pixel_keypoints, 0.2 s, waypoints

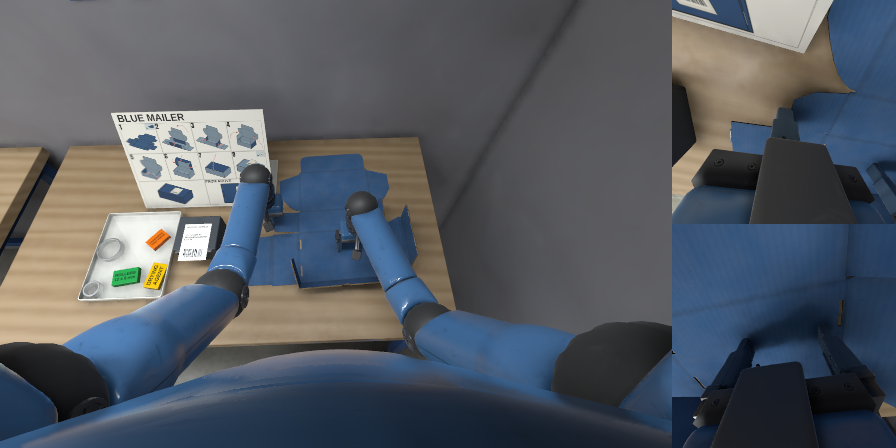R 61 65 950, 0 48 88, 100 -7 4, 93. L -201 -4 972, -2 48 88, 100 -7 6, 0. Base. Head -2 61. Camera 877, 0 -49 -87

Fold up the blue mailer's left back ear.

R521507517499537514538532515 L431458487441491488434492488 B500500500 E500500
